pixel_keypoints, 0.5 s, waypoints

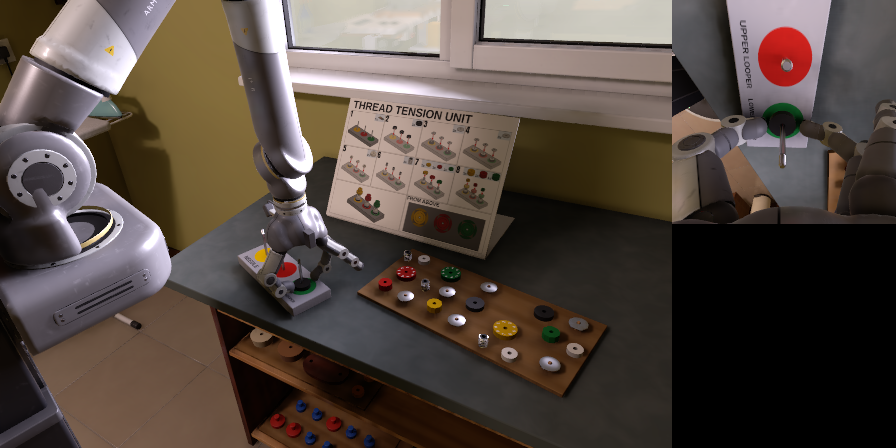R -66 120 1013, 9 85 52, 82 -36 45, 39, tips 0 -33 157, 30 117 163, 0 30 160, -30 117 163. Camera 1406, -9 -85 -51

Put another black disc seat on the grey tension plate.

R464486473457574473484554477t500500500i500507494m500501500r500507494
